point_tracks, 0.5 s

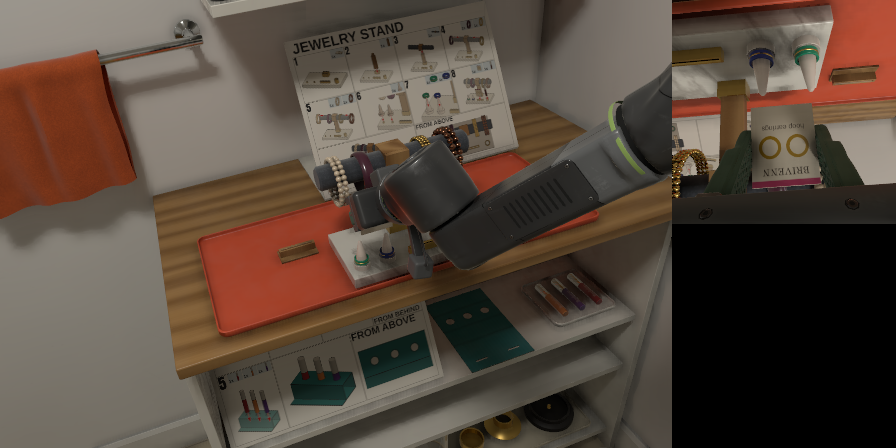R 56 -18 822, -19 11 98, -94 27 -21, 49. Base. Camera 569, -11 -82 -56
0: (398.6, 198.1, 0.705)
1: (395.4, 204.4, 0.829)
2: (351.4, 216.9, 0.814)
base: (0.000, 0.000, 0.000)

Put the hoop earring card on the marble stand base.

0: (454.9, 201.0, 0.738)
1: (441.3, 207.4, 0.862)
2: (405.2, 217.9, 0.849)
